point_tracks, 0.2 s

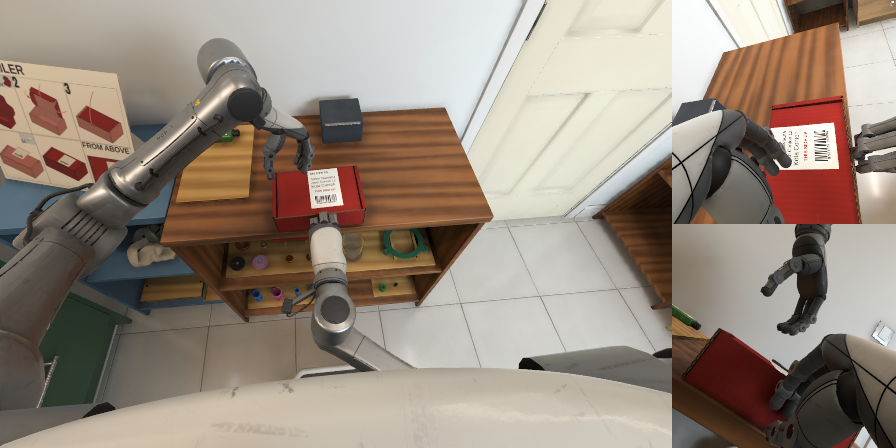R -37 18 705, -5 -22 97, -5 -97 -22, 12, tips 16 36 134, 25 65 135, 6 64 135, -11 65 131. L -106 -118 655, -14 73 67, -78 33 -52, 60, tips 12 -13 134, 25 -89 136, 6 -89 135, -11 -90 132. Base. Camera 637, 0 -53 -85
0: (319.3, 245.5, 0.588)
1: (319.6, 237.0, 0.709)
2: (318.8, 224.1, 0.701)
3: (0.016, 0.036, 0.134)
4: (0.025, 0.065, 0.135)
5: (0.006, 0.064, 0.135)
6: (-0.011, 0.065, 0.131)
10: (288.7, 116.5, 0.574)
11: (270.5, 173.8, 0.634)
12: (302.2, 165.1, 0.676)
13: (0.012, -0.013, 0.134)
14: (0.025, -0.089, 0.136)
15: (0.006, -0.089, 0.135)
16: (-0.011, -0.090, 0.132)
base: (0.000, 0.000, 0.000)

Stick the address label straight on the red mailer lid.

0: (318.9, 236.2, 0.599)
1: (319.2, 229.8, 0.720)
2: (318.4, 216.3, 0.712)
4: (0.025, 0.065, 0.136)
5: (0.006, 0.067, 0.136)
10: (299.0, 114.6, 0.592)
11: (280.2, 170.3, 0.653)
12: (310.7, 161.9, 0.694)
